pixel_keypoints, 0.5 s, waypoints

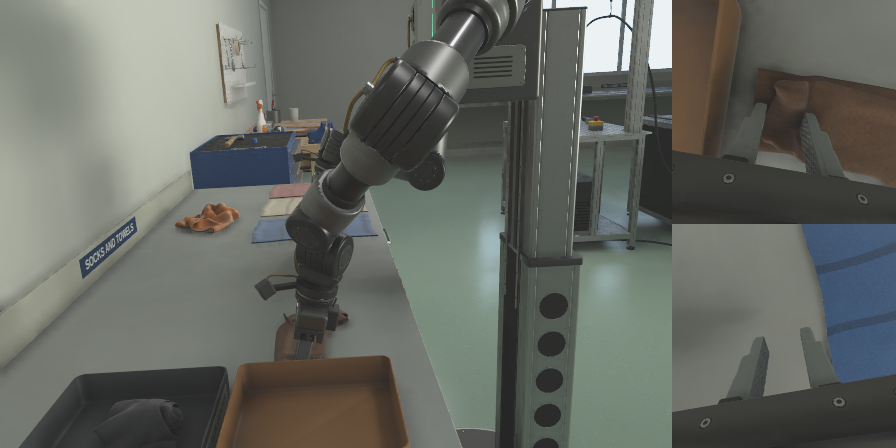R -78 -38 1610, -37 90 24, -4 -27 96, 32. L -61 236 951, -21 93 29, -3 -31 95, 35. Base. Camera 1321, -5 -96 -27

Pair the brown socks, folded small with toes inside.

R487422500 L476614502
